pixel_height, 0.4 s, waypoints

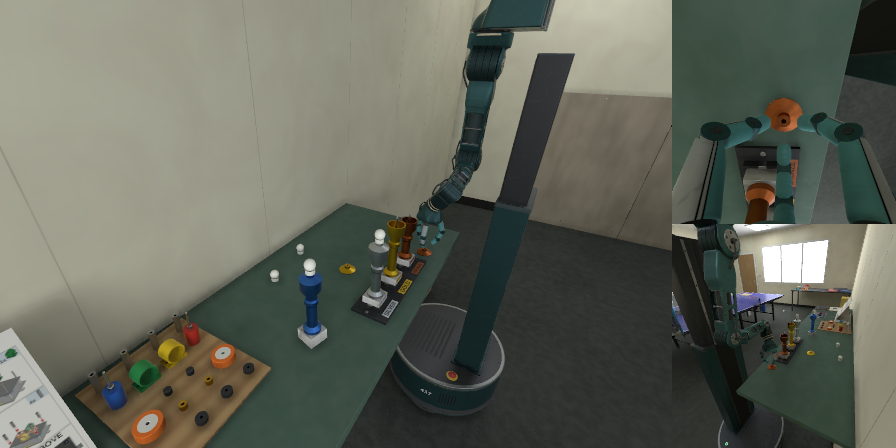R 357 643 1072, 0 100 0, 49 0 -87, 38, tips 0 -27 152, 23 13 153, -24 14 153. Base. Camera 697, 0 47 88, 100 -1 0

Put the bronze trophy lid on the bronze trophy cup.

R424246026500500500493t500503499i495497499m505497499 B500500500
